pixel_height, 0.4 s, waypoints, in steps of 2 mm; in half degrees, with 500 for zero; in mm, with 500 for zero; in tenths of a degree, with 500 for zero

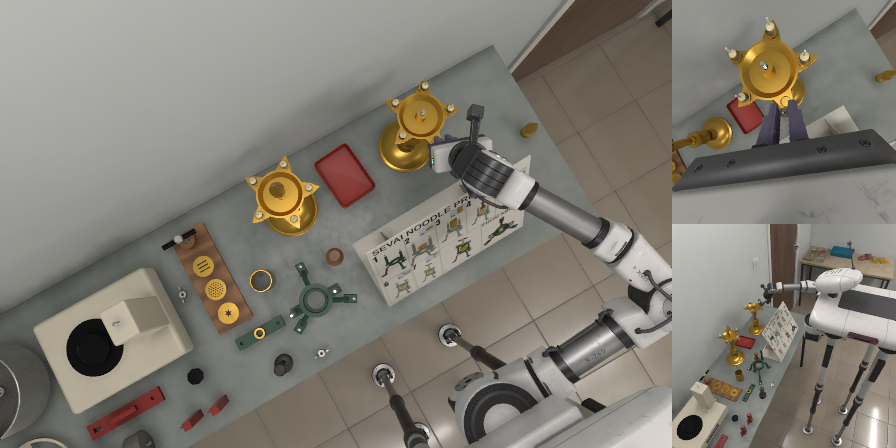R 222 970 275, -13 86 49, 98 3 19, 13. Base. Camera 2056, 0 99 10, 100 0 0

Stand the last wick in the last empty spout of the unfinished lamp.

R436136530500500500496 B500500500
